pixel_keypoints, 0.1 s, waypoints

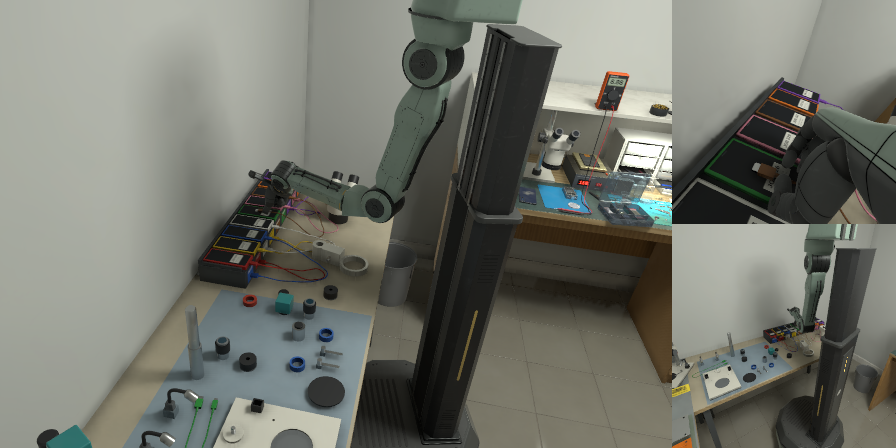R -243 -51 1793, -39 75 53, 19 -50 85, 3, tips 22 39 128, 24 71 129, 8 52 87, -13 48 77. Base. Camera 1745, 6 -85 -52

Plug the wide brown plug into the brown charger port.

R445431494432475492435468497t500499501i500503501m500500503r500500503 B500500500
